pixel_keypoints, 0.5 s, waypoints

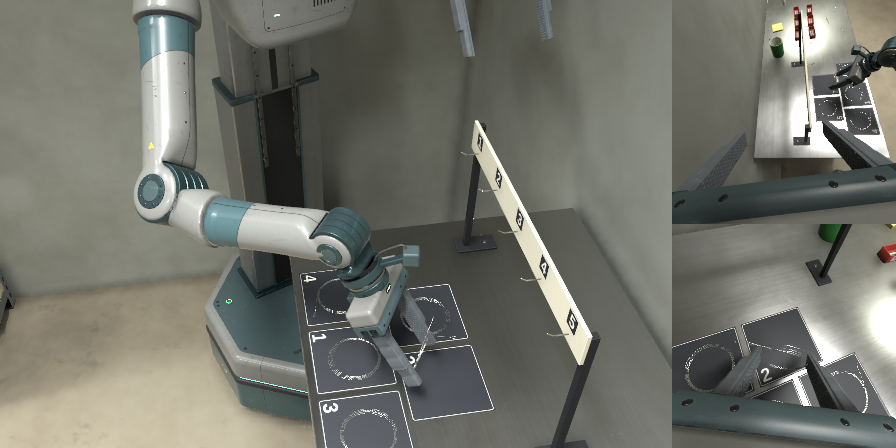R 134 216 1144, 49 76 43, -36 63 -69, 75. L 284 -301 1174, 22 96 16, -96 24 -14, 128. Camera 976, -2 -75 -67

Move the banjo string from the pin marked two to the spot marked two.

R563639506603686505589749508 L656128500
